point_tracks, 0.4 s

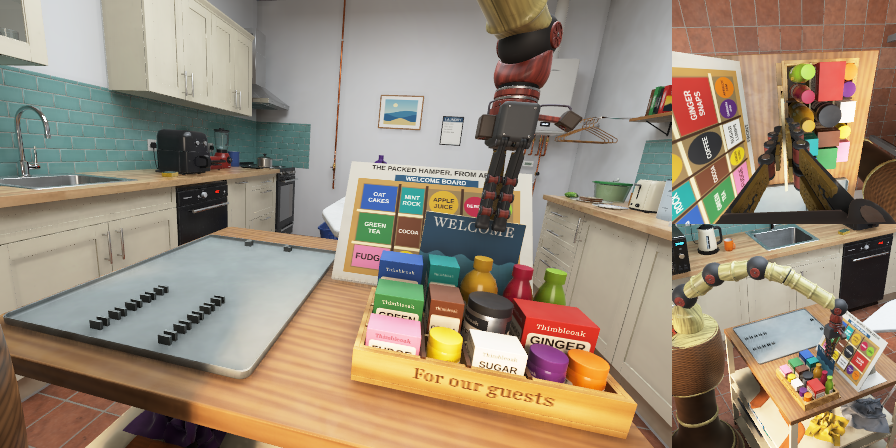R 259 -9 534, -13 98 16, -22 13 -97, 4. Base. Camera 288, 7 -97 -22
0: (504.9, 144.7, 0.515)
1: (487.8, 216.9, 0.546)
2: (491.3, 218.5, 0.523)
base: (0.000, 0.000, 0.000)

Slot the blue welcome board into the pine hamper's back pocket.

0: (505.3, 147.4, 0.519)
1: (488.1, 219.1, 0.547)
2: (491.1, 220.3, 0.527)
